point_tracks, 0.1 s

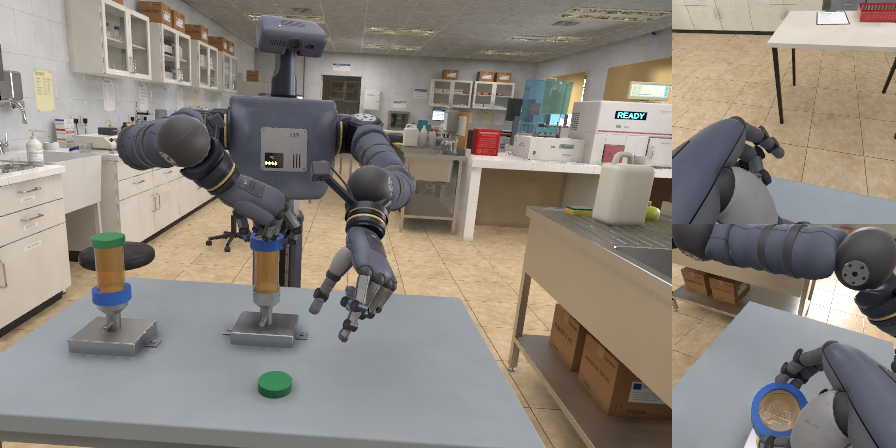R -119 21 803, -4 73 68, 100 6 -1, 50, tips 14 14 125, 24 78 125, 5 79 125, -10 43 56, -22 41 51. L -7 127 628, -51 86 -5, -48 -23 85, 47, tips 15 -4 124, 15 -89 125, 6 -43 74, -10 -40 66, -21 -39 60. Base. Camera 408, 5 -97 -24
0: (261.3, 180.0, 0.722)
1: (246.1, 233.8, 0.804)
2: (286.4, 236.2, 0.803)
3: (0.014, 0.014, 0.125)
4: (0.024, 0.078, 0.125)
5: (0.005, 0.079, 0.125)
6: (-0.010, 0.043, 0.056)
7: (-0.022, 0.041, 0.051)
10: (374.6, 240.7, 0.634)
11: (318.9, 307.2, 0.656)
12: (342.0, 327.2, 0.599)
13: (0.015, -0.004, 0.124)
14: (0.015, -0.089, 0.125)
15: (0.006, -0.043, 0.074)
16: (-0.010, -0.040, 0.066)
17: (-0.021, -0.039, 0.060)
base: (0.000, 0.000, 0.000)

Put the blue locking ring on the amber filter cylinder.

0: (261.3, 187.6, 0.726)
1: (250.1, 240.6, 0.807)
2: (281.7, 242.6, 0.807)
3: (0.019, 0.061, 0.108)
4: (0.021, 0.053, 0.119)
5: (0.006, 0.054, 0.117)
7: (-0.021, 0.041, 0.051)
10: (374.6, 240.9, 0.634)
11: (318.9, 307.5, 0.656)
12: (341.9, 327.4, 0.599)
base: (0.000, 0.000, -0.001)
